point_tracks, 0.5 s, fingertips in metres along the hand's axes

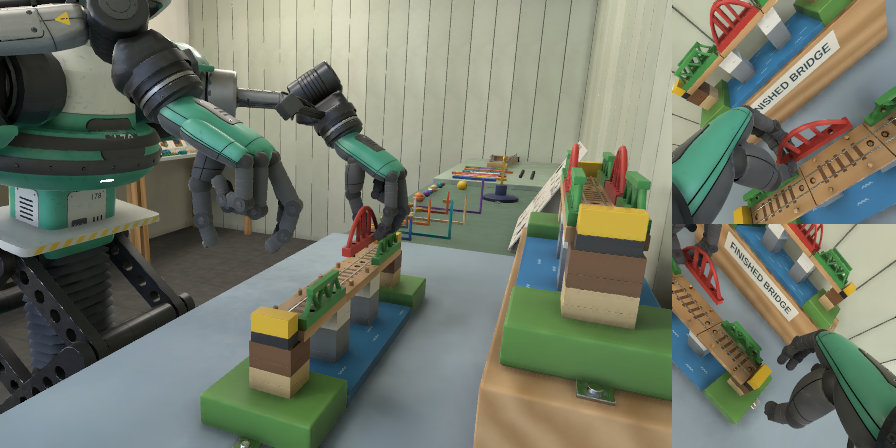R -93 11 490, -1 97 23, 99 4 -11, 50, tips 15 14 125, 24 80 125, 6 79 125, -10 40 66, -22 39 60. L 53 7 701, -1 97 24, -89 -12 44, 8, tips 15 -36 124, 24 -59 125, 6 -58 125, -10 -42 56, -22 -42 51. Base. Camera 331, 2 -97 -23
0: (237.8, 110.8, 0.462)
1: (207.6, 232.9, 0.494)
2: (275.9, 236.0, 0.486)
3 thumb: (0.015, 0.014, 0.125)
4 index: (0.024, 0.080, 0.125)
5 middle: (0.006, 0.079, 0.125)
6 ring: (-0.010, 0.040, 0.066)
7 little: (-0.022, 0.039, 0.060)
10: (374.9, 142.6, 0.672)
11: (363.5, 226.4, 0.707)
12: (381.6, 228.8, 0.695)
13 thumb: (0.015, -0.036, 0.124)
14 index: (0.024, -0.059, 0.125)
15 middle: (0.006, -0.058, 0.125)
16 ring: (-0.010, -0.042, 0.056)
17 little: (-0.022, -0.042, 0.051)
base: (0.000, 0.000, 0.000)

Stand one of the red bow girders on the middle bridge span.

0: (238.1, 110.7, 0.462)
1: (208.0, 232.8, 0.494)
2: (276.0, 235.8, 0.486)
4 index: (0.024, 0.079, 0.126)
10: (373.2, 163.2, 0.670)
11: (364.6, 247.0, 0.702)
12: (377.9, 248.7, 0.694)
13 thumb: (0.016, -0.047, 0.121)
14 index: (0.023, -0.053, 0.123)
15 middle: (0.006, -0.053, 0.122)
17 little: (-0.021, -0.041, 0.052)
